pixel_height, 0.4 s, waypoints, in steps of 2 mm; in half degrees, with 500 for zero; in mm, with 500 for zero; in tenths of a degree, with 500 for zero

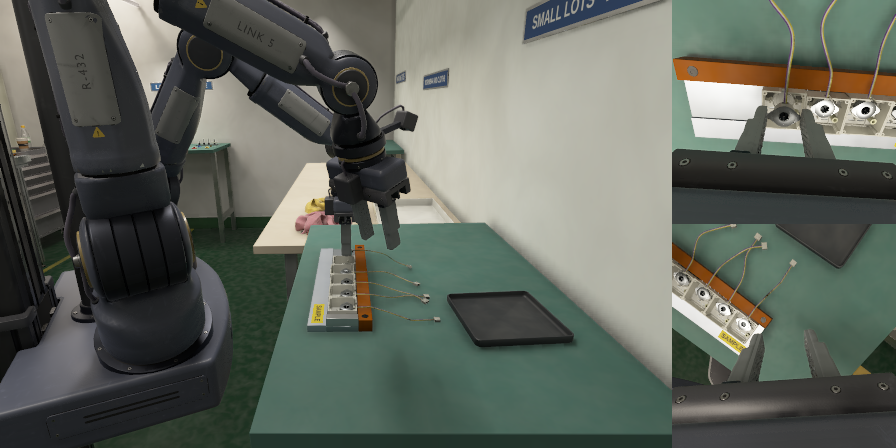R 59 192 565, 21 95 22, 65 3 -76, 42. L 16 315 849, 0 100 0, -4 0 -100, 35. Base. Camera 1259, -1 29 96, 100 2 0

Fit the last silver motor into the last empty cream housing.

R368242536479532527500 L345245472500500500497 B500500500
